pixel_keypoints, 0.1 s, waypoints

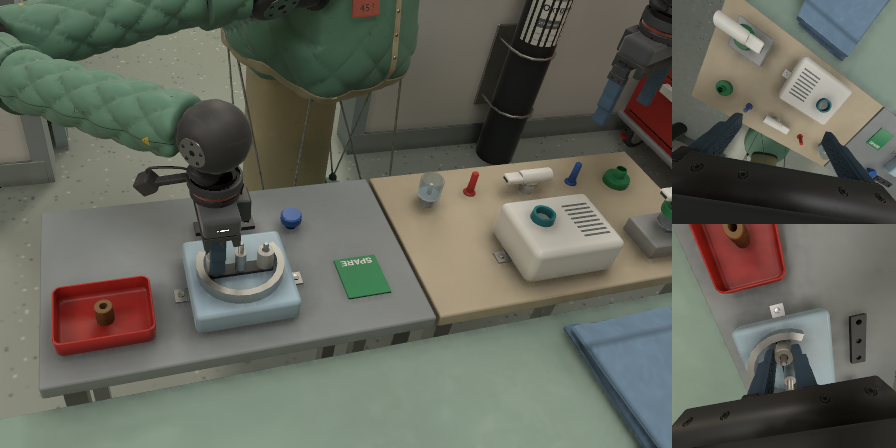R -169 46 911, -12 72 68, -30 -68 67, 23. L 445 -182 1002, -12 72 69, -79 34 -50, 110. Camera 752, 12 -72 -68

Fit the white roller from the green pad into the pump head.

R379452500383570495376527505 L821217500760340500808308500
